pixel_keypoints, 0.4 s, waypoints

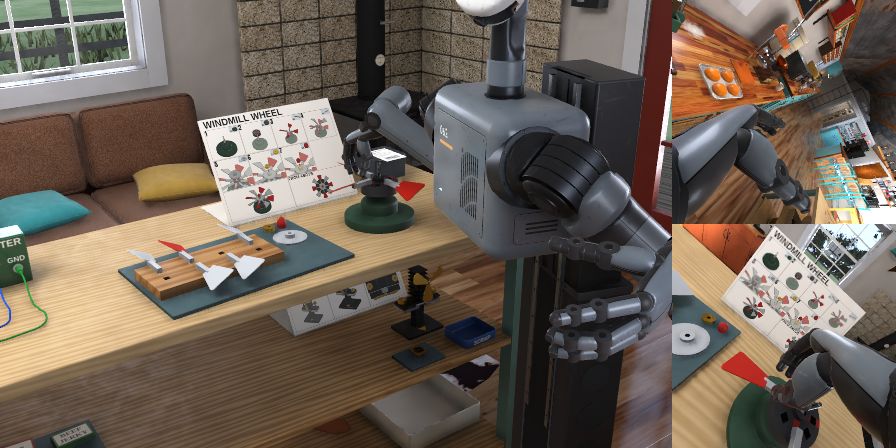R 56 -139 1965, -1 92 40, -63 -31 71, 21, tips 17 28 123, 25 65 125, 6 65 124, -13 41 65. L 235 63 791, -97 -5 22, 20 -67 72, 96, tips 17 13 122, 29 -106 124, 6 -107 125, -18 -107 121. Base. Camera 772, -3 -93 -38

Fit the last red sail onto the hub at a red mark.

R498355473504425480488416479t500499500i500501500m500501500r500499502 L845600500 B500500500
